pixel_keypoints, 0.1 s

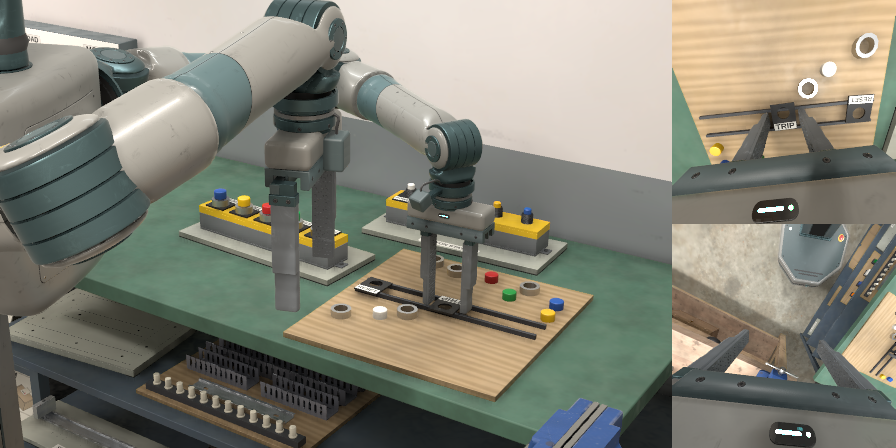R -32 51 1210, 0 92 38, 25 -37 89, 128. L 177 120 1780, 0 92 38, -86 -19 47, 53. Base. Camera 820, 0 -92 -38

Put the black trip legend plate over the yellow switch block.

R468413500 L612509501600609495618616506 B500500500
